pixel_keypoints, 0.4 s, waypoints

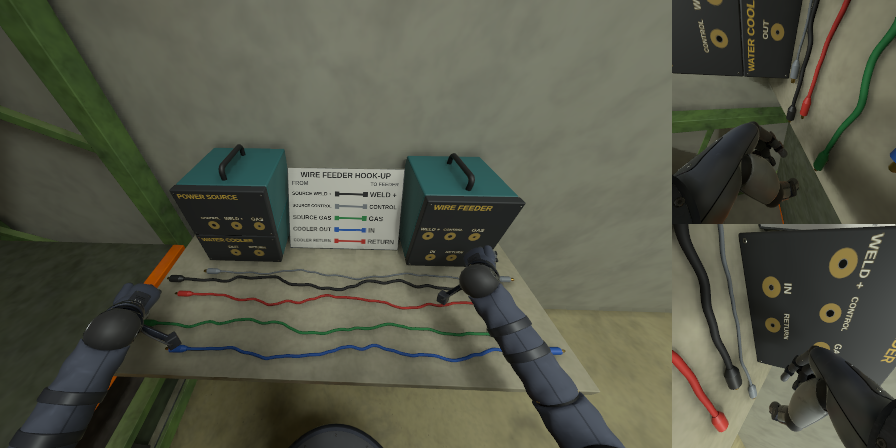R 445 138 651, 80 39 45, -8 -68 73, 20, tips 15 22 124, 16 71 125, 6 43 75, -10 40 67, -21 39 60. L -518 226 584, -70 50 51, -6 67 -74, 20, tips 15 -22 124, 16 -71 125, 6 -43 75, -10 -40 66, -21 -39 60. Base. Head 0 42. Camera 636, 0 -74 -67

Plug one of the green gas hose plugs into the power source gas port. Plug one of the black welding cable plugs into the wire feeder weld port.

R627547516648586511641566521i500500500m500500500r500499500l500500500 L315605499297637504306619495t500499500i500500500m500500499r500500500l500500500 B500500500
